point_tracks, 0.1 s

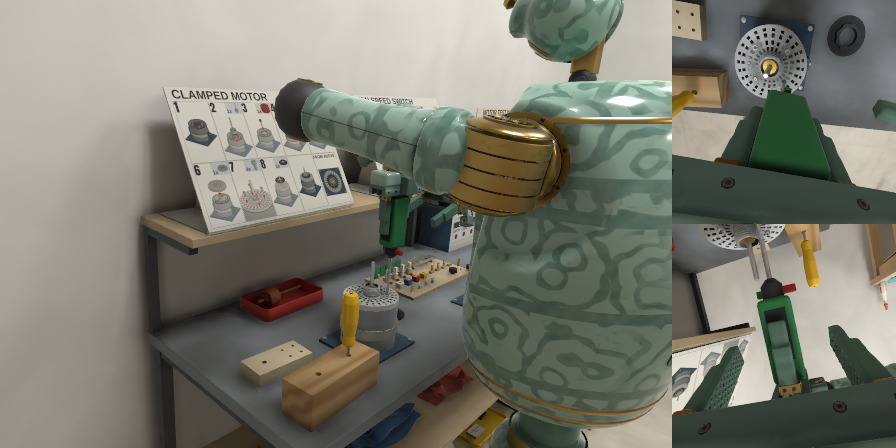R 182 -18 1051, -74 47 -48, 63 24 -74, 85. L 120 6 1016, -5 96 26, 77 -13 62, 42. Base. Camera 548, 5 -96 -27
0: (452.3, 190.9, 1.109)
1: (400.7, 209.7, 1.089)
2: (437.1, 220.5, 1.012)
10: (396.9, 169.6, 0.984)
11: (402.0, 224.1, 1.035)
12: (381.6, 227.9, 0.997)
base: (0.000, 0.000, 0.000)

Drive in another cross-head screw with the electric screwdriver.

0: (451.8, 191.0, 1.110)
1: (400.3, 209.8, 1.090)
2: (436.6, 220.5, 1.013)
10: (396.2, 173.5, 0.986)
11: (399.7, 228.0, 1.034)
12: (382.7, 231.3, 1.002)
